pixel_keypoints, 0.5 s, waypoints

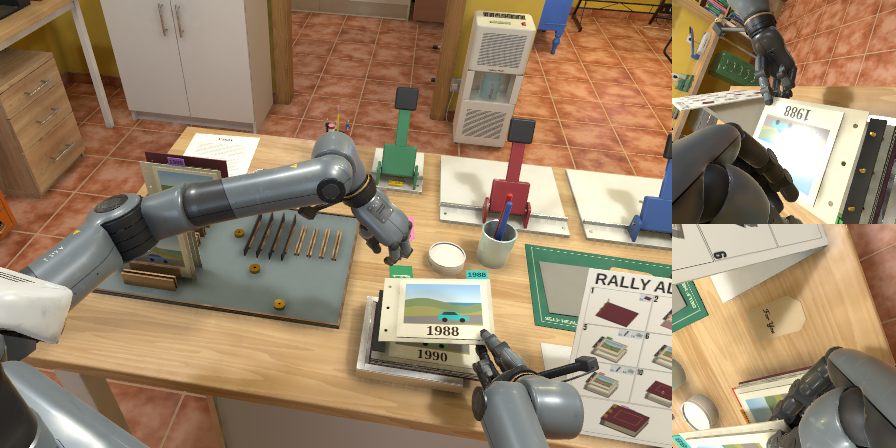R 263 203 892, -27 -59 76, 18 75 64, 0, tips 17 39 123, 24 54 125, 6 54 124, -14 43 56. L 89 52 953, 9 50 86, -81 -47 35, 13, tips 17 -32 124, 25 -61 125, 6 -61 125, -13 -40 67. Base. Camera 870, 3 -76 -65

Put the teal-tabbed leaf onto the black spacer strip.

R685761503649669503648679503t506532483i498481491m500485492r500499500 L545492499540535498552545500t500500500i500500500m500500500r500500499 B500500500
